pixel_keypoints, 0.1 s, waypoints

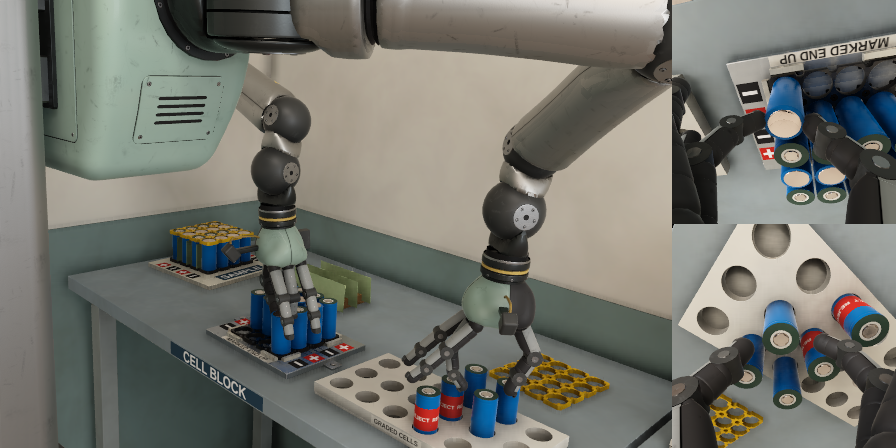R 198 208 922, -9 96 25, -100 -10 1, 47, tips 0 -33 145, 23 101 131, 0 31 147, -23 102 129. L -89 142 1140, 2 97 25, -49 -21 85, 26, tips 0 23 145, 23 -77 146, 0 -21 146, -23 -77 146. Base. Camera 511, 5 -97 -25

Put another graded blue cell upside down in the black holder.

R662619504668749503627742503t500506500i500503497m500495500r500500500 L442523499439622501452636497t500501500i500502500m500499500r500502500 B500500500
